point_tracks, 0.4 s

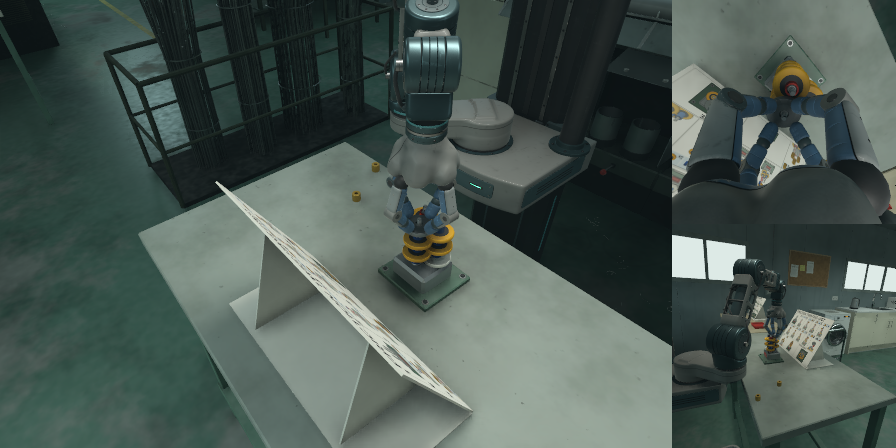R 140 -10 752, 6 76 65, 60 49 -63, 32, tips 0 -26 155, 26 0 155, 0 25 155, -25 0 155. Base. Camera 1503, -6 -76 -65
0: (423.2, 156.3, 0.674)
1: (407.7, 209.7, 0.768)
2: (429.8, 224.8, 0.736)
3: (0.000, -0.026, 0.155)
4: (0.026, 0.000, 0.155)
5: (0.000, 0.025, 0.155)
6: (-0.025, 0.000, 0.155)
base: (0.000, 0.000, 0.000)

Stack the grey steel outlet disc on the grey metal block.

0: (423.3, 155.5, 0.673)
1: (404.8, 207.1, 0.772)
2: (433.2, 226.4, 0.730)
3: (0.000, -0.035, 0.157)
4: (0.034, 0.000, 0.157)
5: (0.000, 0.035, 0.157)
6: (-0.035, 0.000, 0.157)
